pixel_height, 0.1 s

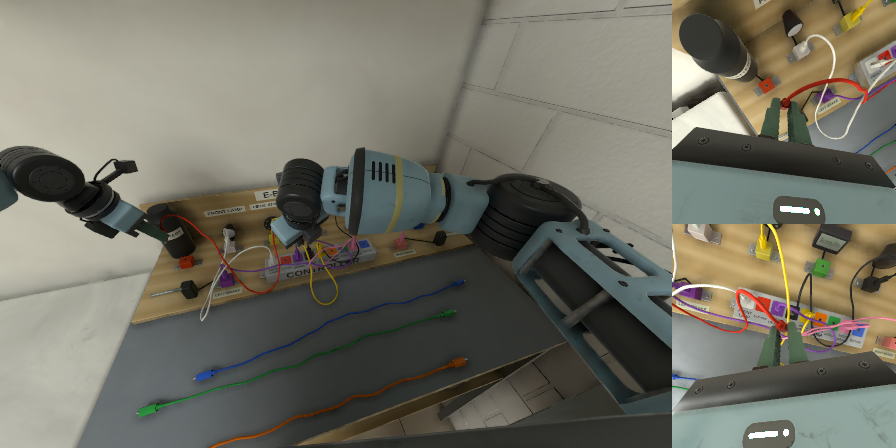R -82 369 386, -14 90 41, 73 -18 65, 12. L -406 347 377, 14 92 36, 89 4 -45, 12. Base. Head -4 40. Camera 523, 0 64 77, 100 0 0

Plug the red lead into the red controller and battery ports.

R290239142504511515488 L158233162510498494488 B500500500 E500499
